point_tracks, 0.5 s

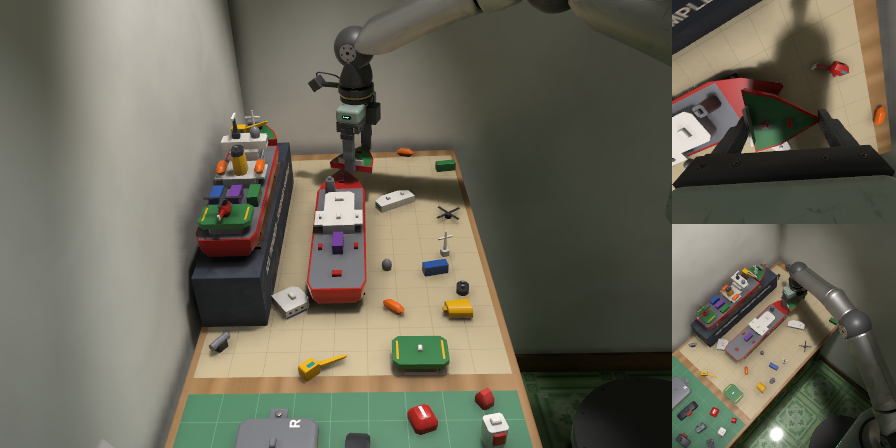R 46 -144 1229, 5 83 56, 36 -54 76, 89. Camera 649, -6 -83 -55
0: (355.4, 98.7, 1.162)
1: (348.3, 165.7, 1.188)
2: (366.0, 142.0, 1.271)

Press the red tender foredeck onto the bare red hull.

0: (337.5, 108.9, 1.149)
1: (339.9, 176.3, 1.173)
2: (341.1, 152.0, 1.259)
